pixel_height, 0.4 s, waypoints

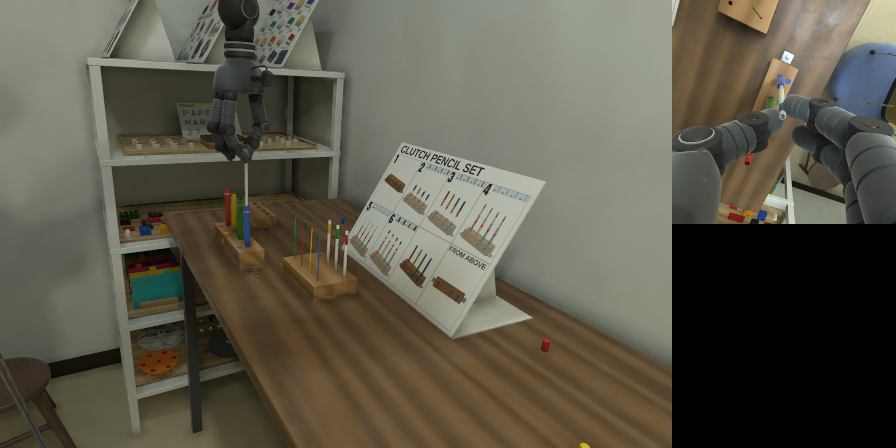R -184 157 908, 2 100 -4, -65 -2 -76, 2, tips 0 -12 176, 15 8 177, -15 19 178. Base. Camera 412, 2 32 95, 100 -5 0

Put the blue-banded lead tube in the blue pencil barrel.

R242171209500500500498t500503500i500496499m500500500 B500500500
